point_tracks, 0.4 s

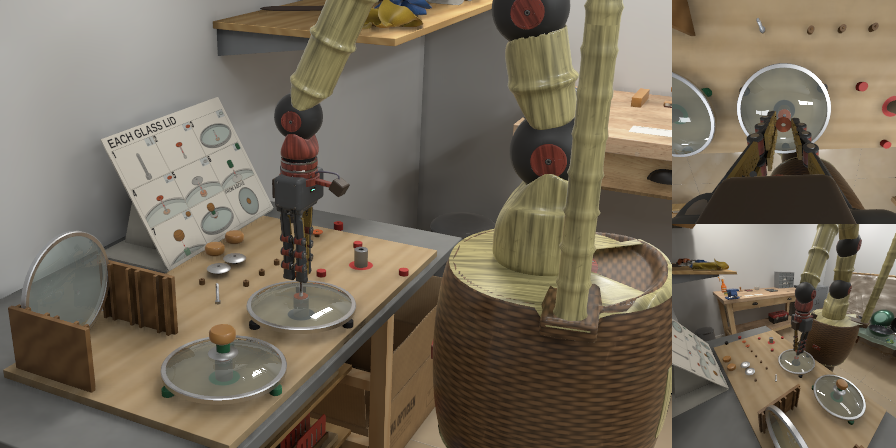R -64 76 1609, 0 93 37, 46 -33 83, 23. Base. Camera 772, 1 -93 -37
0: (298.7, 202.7, 1.565)
1: (293.6, 269.9, 1.592)
2: (305.4, 261.1, 1.627)
base: (0.000, 0.000, 0.000)

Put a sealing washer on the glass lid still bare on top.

0: (299.2, 204.0, 1.567)
1: (294.7, 270.6, 1.595)
2: (305.1, 263.0, 1.626)
